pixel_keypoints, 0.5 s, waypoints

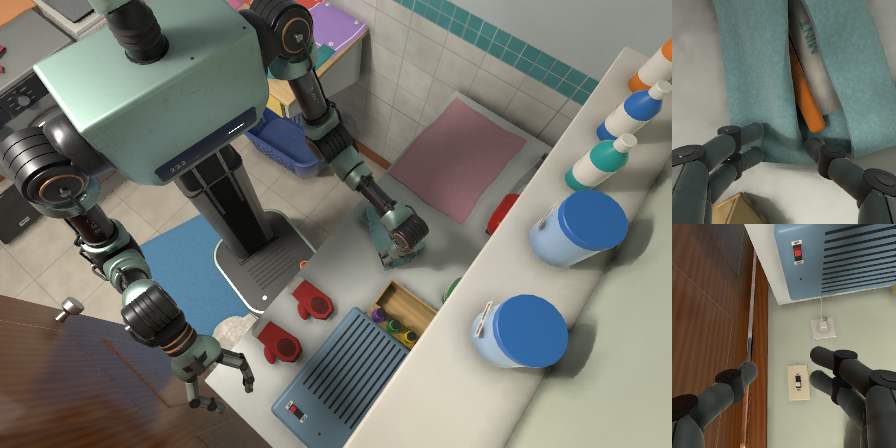R -202 332 752, 50 78 38, 76 -60 24, 45, tips 0 -32 145, 12 31 146, -12 30 146. L 190 106 1198, 0 36 93, 96 -27 10, 35, tips 0 27 146, 12 -25 147, -12 -25 147. Base. Camera 2033, 0 -37 -93

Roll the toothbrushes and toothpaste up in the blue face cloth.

R358692500382771499411732501t500500500i500500500m500501500 L566531502564547501555551503t500482494i500513496m500513496 B500500500
